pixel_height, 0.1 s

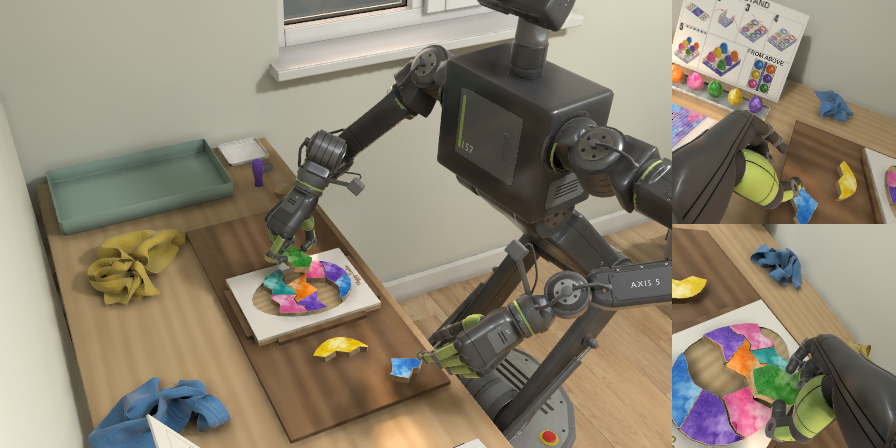R -80 880 1121, 0 100 1, -72 1 -70, 22, tips 17 20 107, 17 72 108, 6 44 65, -10 42 58, -21 41 53. L 156 821 822, -66 61 43, 54 -1 84, 20, tips 15 -22 124, 15 -72 125, 6 -43 74, -10 -40 66, -22 -39 59. Base. Camera 953, 0 58 81, 100 0 0

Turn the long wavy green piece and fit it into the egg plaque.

R304262075500529500485t500503499i501495498m500500500r500500500l501499501 L431345132t500500500i500501500m500500500r500500500l500500500 B500500500
